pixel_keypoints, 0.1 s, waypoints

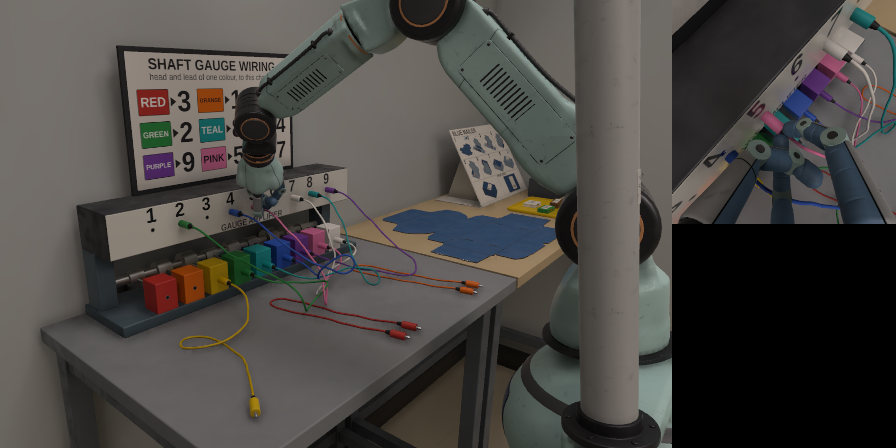R -156 -35 1099, -7 62 79, 84 46 -29, 14, tips 0 28 102, 9 2 143, -8 0 142. Base. Camera 1295, 1 -96 -27

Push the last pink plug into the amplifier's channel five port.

R423415500418467501434481499t500499498i507504499m493505499 B499500500
